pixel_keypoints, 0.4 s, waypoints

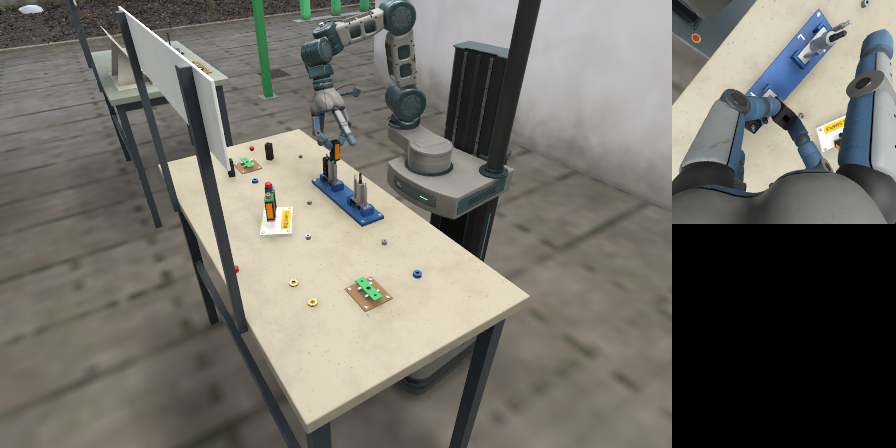R -5 -251 1310, 19 93 32, -86 32 -40, 16, tips 0 -18 156, 109 0 150, 0 16 157, -97 0 156. Base. Camera 732, -2 -81 -58

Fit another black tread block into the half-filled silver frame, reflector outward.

R490329510500386507494388512t500511495i500500500m500482490r500500500
